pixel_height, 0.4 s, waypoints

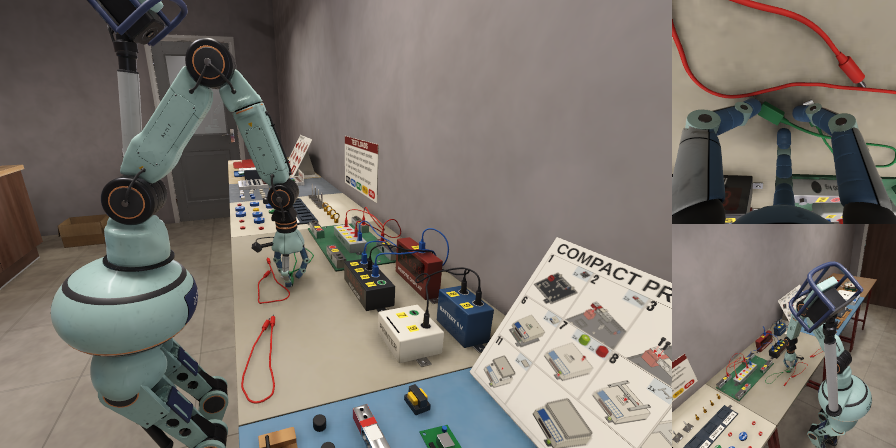R -140 479 923, 1 100 6, 8 -7 99, 37, tips 0 -38 147, 18 10 146, -18 10 147. Base. Camera 499, 0 33 94, 100 1 0

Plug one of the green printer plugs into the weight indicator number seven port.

R290275019500500500471t500502500i488493497m517491494 B500500500
